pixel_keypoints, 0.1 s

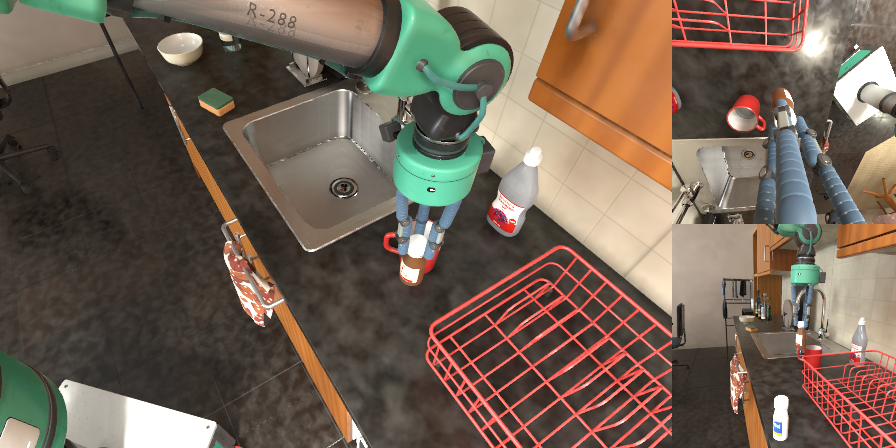R 126 29 631, 2 63 77, -25 75 -61, 30. Camera 736, -3 -63 -78

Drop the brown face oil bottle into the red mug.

R599411552588479539586507551
